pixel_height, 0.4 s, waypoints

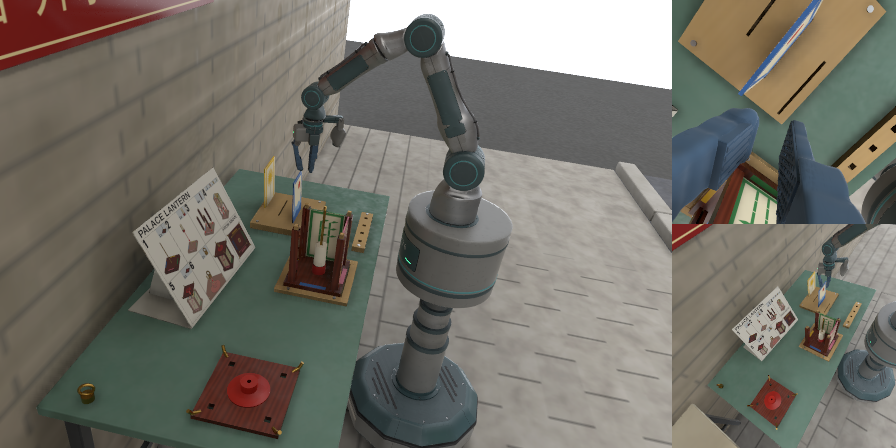R -12 741 1585, 0 100 -1, 97 1 23, 20. Base. Camera 985, 6 51 86, 99 -11 0

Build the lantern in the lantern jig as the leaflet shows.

R304163219501548500500 B500500500
